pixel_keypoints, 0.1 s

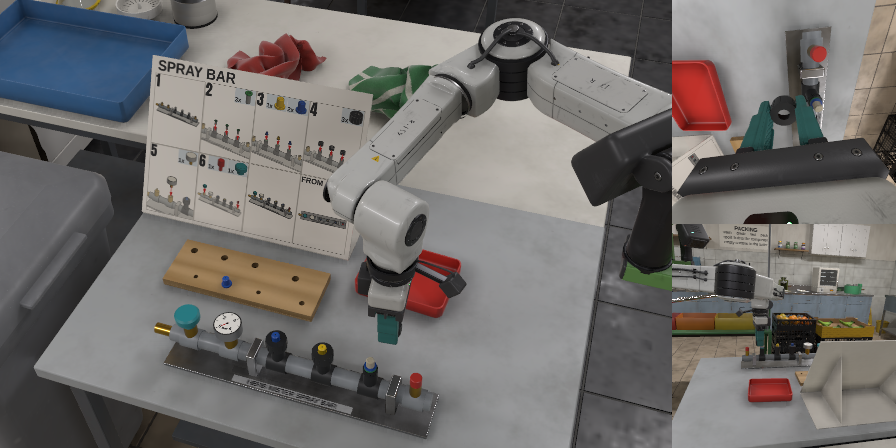R 81 149 1205, 3 70 71, -23 70 -68, 31. Base. Camera 1102, -3 -70 -71

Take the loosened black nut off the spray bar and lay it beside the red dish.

R567566528571632521558657531 B500500500
